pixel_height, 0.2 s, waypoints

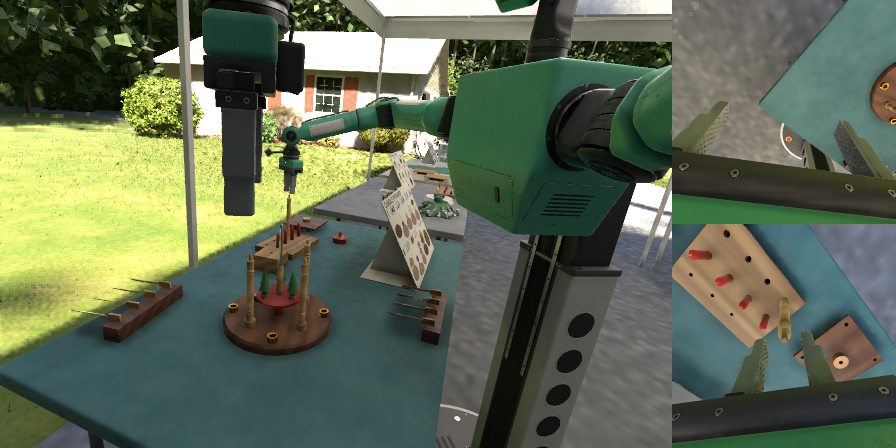R -159 306 1383, -1 100 -1, -59 0 81, 35. L -73 65 309, 0 100 0, -16 0 99, 110. Base. Camera 515, 2 30 95, 100 -8 0

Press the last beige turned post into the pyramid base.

R288193192501501499500 L245181450500500500500 B500500500
